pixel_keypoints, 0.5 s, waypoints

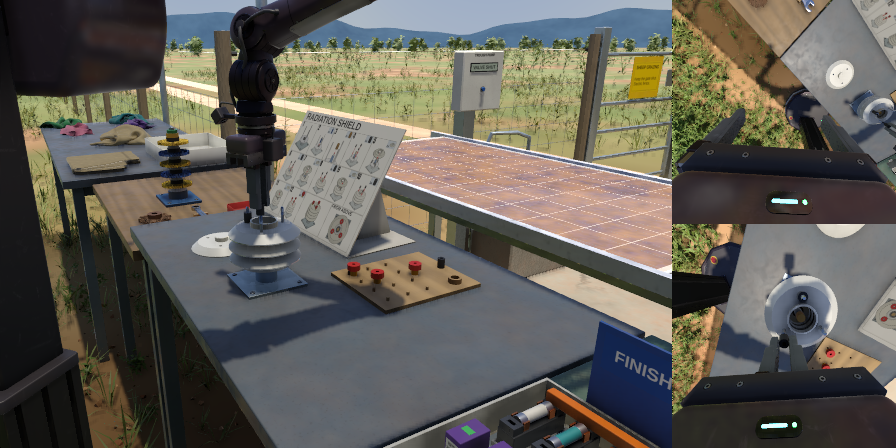R -136 -42 967, 0 95 32, 50 -27 82, 14. L -527 -388 1160, 0 95 31, 94 10 -32, 110. Base. Camera 440, 0 -95 -32

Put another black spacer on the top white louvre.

R420368501420471507427466496 L246141500279228500231228500
